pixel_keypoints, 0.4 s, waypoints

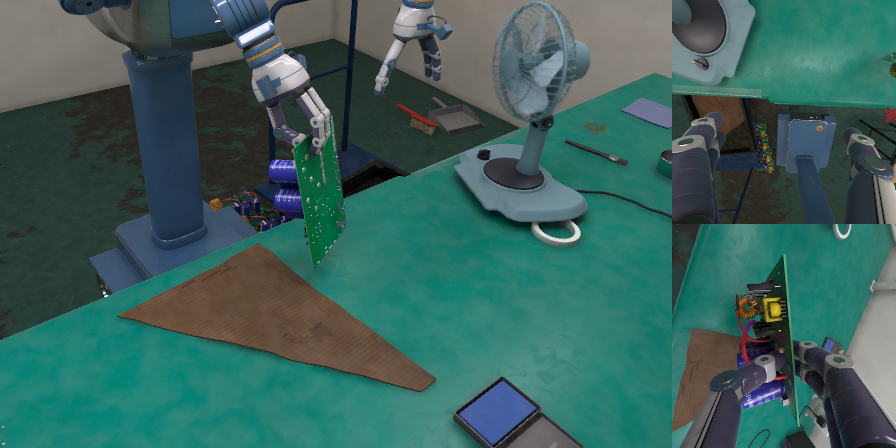R -39 -127 949, 43 82 37, 82 -19 -54, 0, tips 0 -5 143, 12 6 146, -12 7 146. L 142 -288 1174, -6 80 60, -78 34 -53, 126, tips 0 75 145, 12 -74 147, -12 -74 147. Camera 713, 5 -80 -60

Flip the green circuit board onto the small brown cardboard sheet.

R433275472450390470457390465t500525484i500479487m500478488 L578192500543295500595272500
